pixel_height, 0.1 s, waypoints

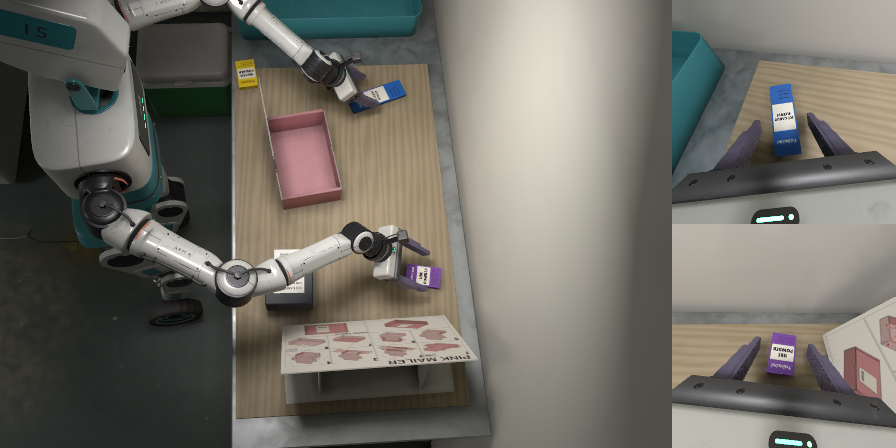R 284 1544 445, 70 71 -9, -13 0 -99, 86. L 151 1542 975, 57 79 24, 38 0 -92, 85. Base. Camera 1616, 4 94 35, 100 -4 0

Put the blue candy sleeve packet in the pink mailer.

R421270072501500500500 L367094046500500500497 B500500500
